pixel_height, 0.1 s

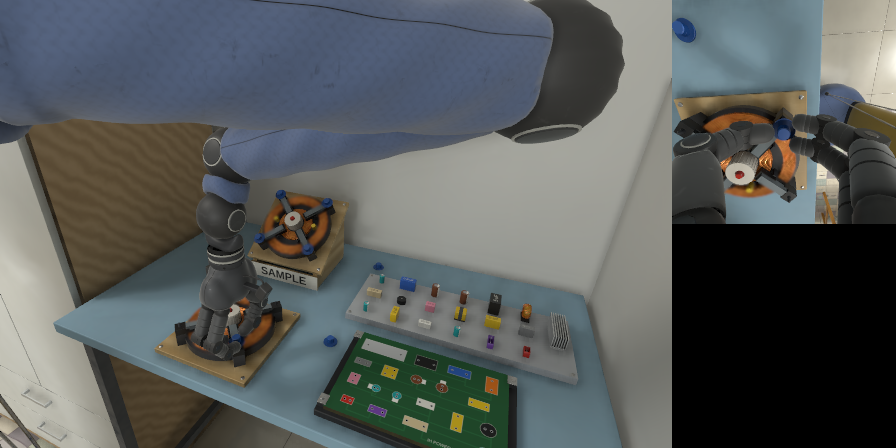R -180 517 555, -1 100 1, -51 0 -86, 18, tips 0 -23 159, 15 19 160, -15 18 160. Base. Camera 583, 1 44 90, 100 -1 0

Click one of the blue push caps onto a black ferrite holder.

R236341063500500500485t500507497i500495498m500495498 B500500500
